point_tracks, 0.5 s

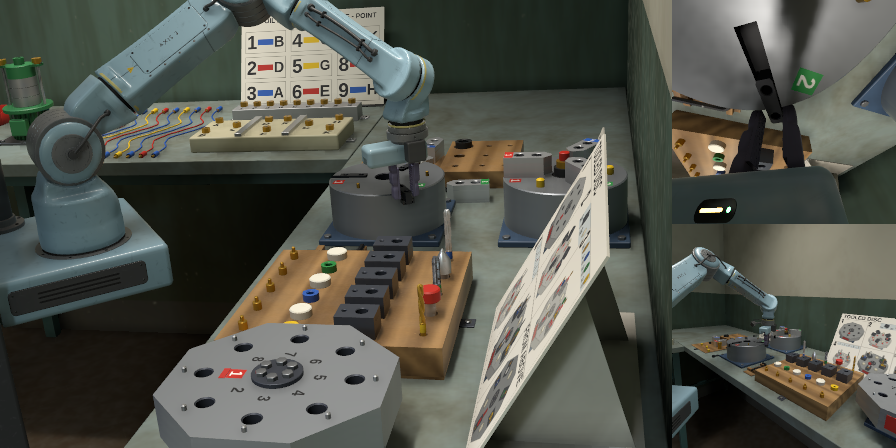R 129 -60 1646, 9 93 35, 96 -18 23, 22. Base. Camera 622, -9 -93 -35
0: (405.5, 119.8, 1.604)
1: (398.8, 190.0, 1.641)
2: (421.7, 185.7, 1.651)
base: (0.000, 0.000, 0.000)

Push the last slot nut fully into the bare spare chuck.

0: (407.0, 116.7, 1.572)
1: (406.3, 187.1, 1.612)
2: (417.5, 185.0, 1.617)
